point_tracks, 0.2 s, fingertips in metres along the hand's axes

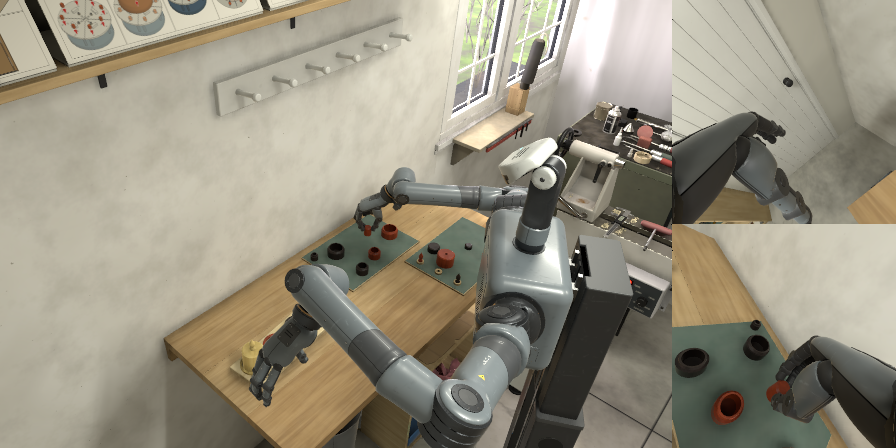R 110 10 1975, -2 80 60, -97 -16 18, 18, tips 17 29 123, 25 63 125, 6 64 124, -14 42 57. L -111 301 1160, -2 80 61, 74 -40 54, 96, tips 17 13 122, 29 -106 123, 6 -107 125, -18 -107 121. Camera 2169, 2 -80 -60
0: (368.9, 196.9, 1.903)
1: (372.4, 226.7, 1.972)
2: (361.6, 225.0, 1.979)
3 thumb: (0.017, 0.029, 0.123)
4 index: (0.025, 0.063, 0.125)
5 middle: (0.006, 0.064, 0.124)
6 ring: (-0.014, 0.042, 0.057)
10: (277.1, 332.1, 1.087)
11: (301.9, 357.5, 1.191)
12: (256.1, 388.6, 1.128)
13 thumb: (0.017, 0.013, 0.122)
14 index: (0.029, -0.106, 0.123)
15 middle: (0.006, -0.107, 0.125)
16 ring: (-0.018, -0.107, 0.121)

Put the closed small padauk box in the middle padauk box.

0: (374.9, 202.8, 1.873)
1: (376.0, 232.0, 1.945)
2: (369.3, 232.2, 1.944)
3 thumb: (0.019, 0.045, 0.118)
4 index: (0.024, 0.055, 0.122)
5 middle: (0.006, 0.056, 0.121)
6 ring: (-0.013, 0.042, 0.057)
10: (276.7, 332.2, 1.087)
11: (301.5, 357.7, 1.192)
12: (255.7, 388.7, 1.129)
